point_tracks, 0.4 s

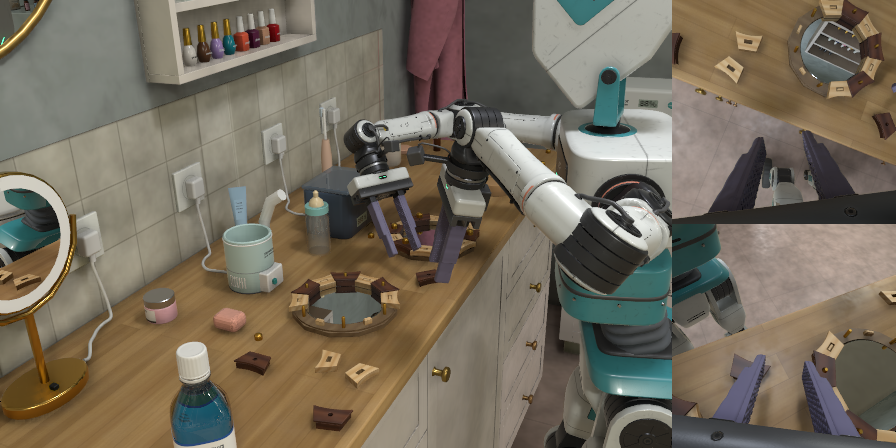R 141 48 1472, 33 91 -23, -88 22 -42, 47. L 177 70 1206, -15 84 53, -4 -54 84, 47. Base. Camera 715, -5 -92 -39
0: (382.6, 194.1, 1.499)
1: (416.1, 242.7, 1.486)
2: (388.9, 250.1, 1.458)
10: (456.1, 204.4, 1.143)
11: (436.0, 253.1, 1.234)
12: (442.5, 276.1, 1.178)
base: (0.000, 0.000, 0.000)

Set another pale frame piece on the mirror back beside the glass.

0: (408.7, 168.9, 1.553)
1: (441.8, 215.2, 1.540)
2: (416.2, 222.1, 1.512)
10: (408.1, 223.2, 1.128)
11: (384.2, 273.7, 1.212)
12: (400.7, 296.7, 1.160)
